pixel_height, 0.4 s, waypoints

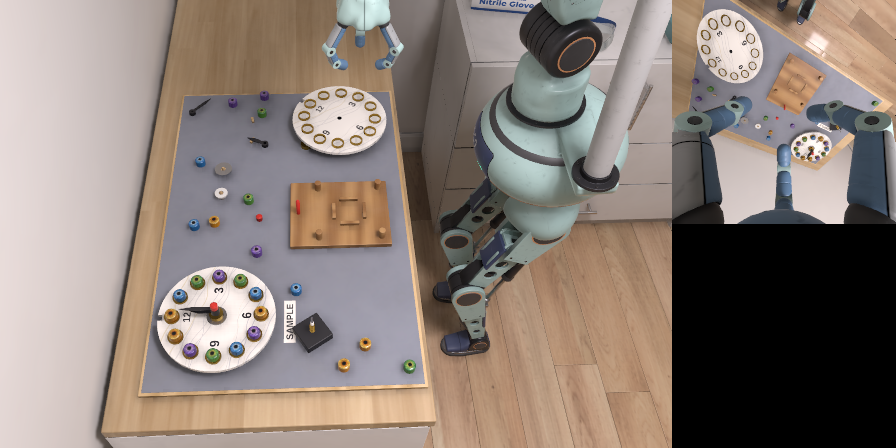R 48 753 916, 0 100 1, 1 1 -100, 65, tips 0 -49 147, 31 18 138, -31 18 138. Base. Camera 1126, 0 81 59, 100 0 0

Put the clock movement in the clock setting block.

R350097373499497500470t500520486i489494495m511494495 B500500500
